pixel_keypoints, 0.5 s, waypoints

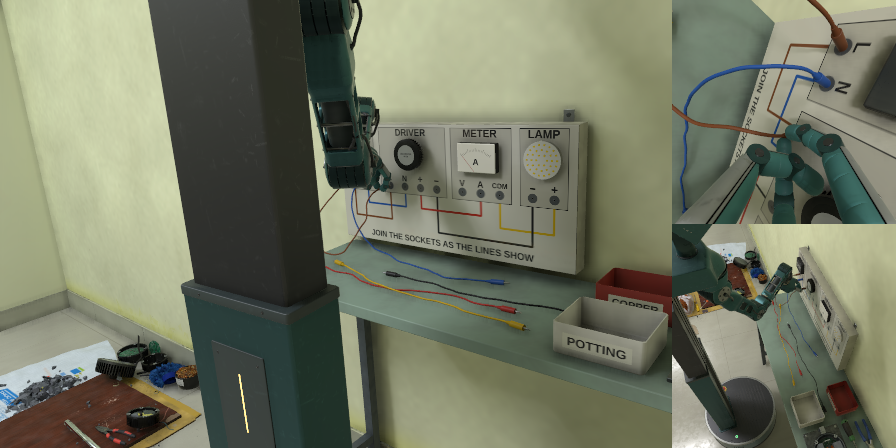R 112 -97 1515, 40 50 77, 56 -80 23, 17, tips 0 29 106, 9 5 154, -9 5 154. Base. Camera 1357, -9 -96 -26

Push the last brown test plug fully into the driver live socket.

R515403517538454500544433506t500500500i480488487m519489487 B500500500
